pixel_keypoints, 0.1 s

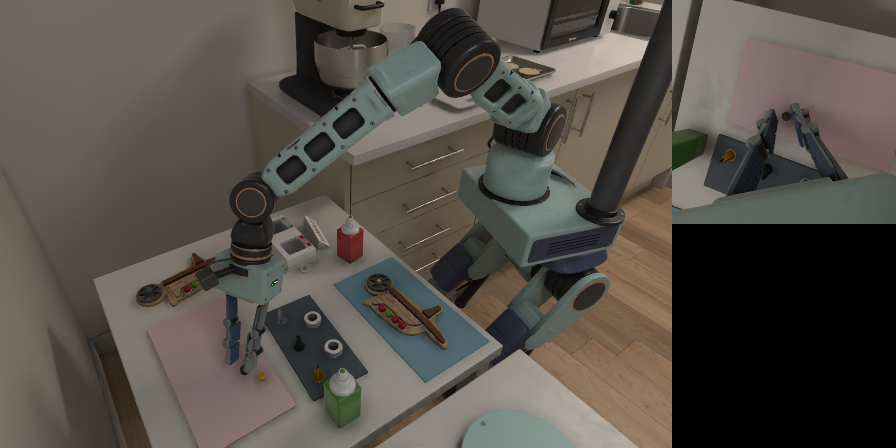R -160 221 794, -14 94 32, -90 -26 36, 25. Base. Camera 703, -1 -80 -60

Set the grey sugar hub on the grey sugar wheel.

R412604508418704508396690508 B500500500
